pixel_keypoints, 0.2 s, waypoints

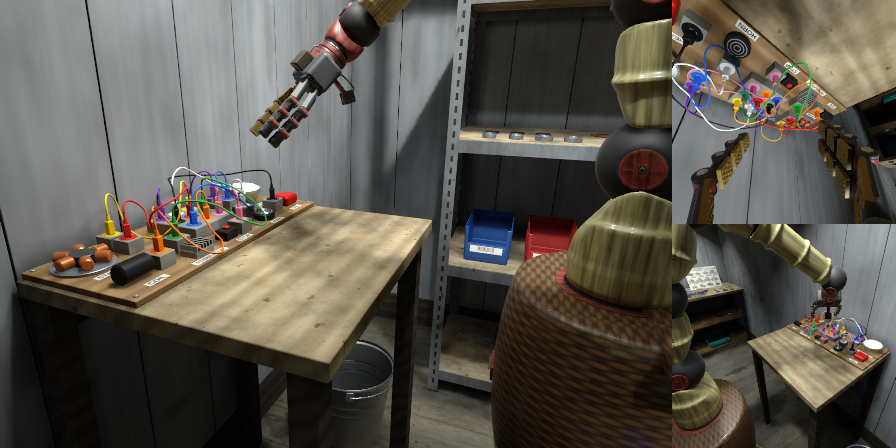R -136 -178 853, -66 75 -5, 40 29 -87, 92. Base. Camera 310, 0 -95 -31

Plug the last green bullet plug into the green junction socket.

R488288465441355487449365472 B500500500
